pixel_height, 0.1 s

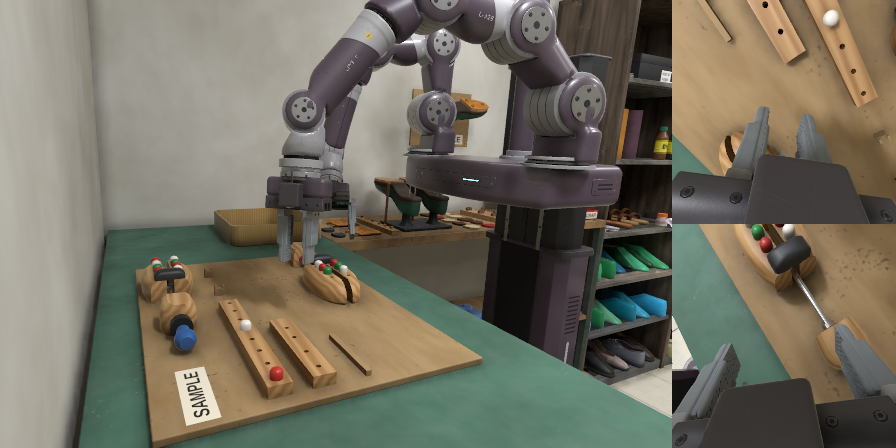R -9 211 967, 4 77 -64, -100 1 -5, 94. L -57 185 670, -2 99 -12, -96 1 29, 30. Base. Camera 298, 1 19 98, 100 -3 0

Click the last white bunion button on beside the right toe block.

R328231087 L268266108499538502500 B500500500
